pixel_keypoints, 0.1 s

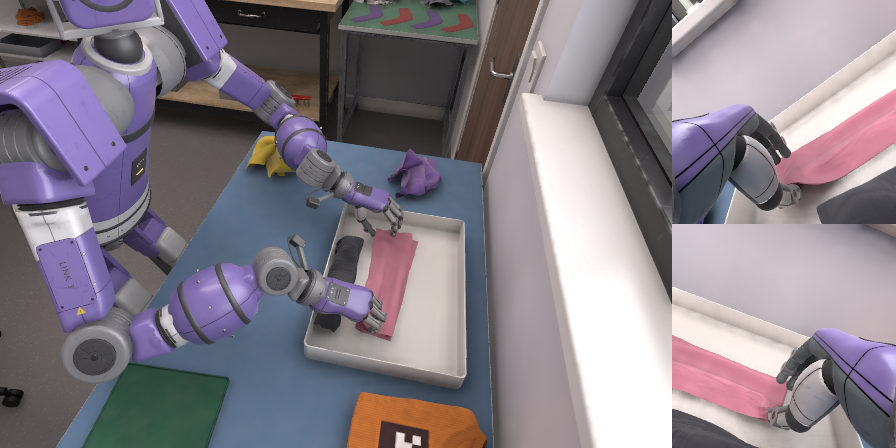R 53 179 845, 29 55 78, 93 5 -37, 30, tips 15 24 124, 21 69 125, 4 69 125, -12 70 122. L 112 17 1024, 34 74 59, -91 10 40, 35, tips 15 -22 124, 21 -72 125, 4 -72 125, -13 -72 122. Base. Camera 762, 3 -72 -69

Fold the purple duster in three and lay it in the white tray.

R509594500513630501540635499t500500500i500499500m500500500r500500500 L531451501535511500556507500t500500500i500501500m500500500r500500500 B500500500
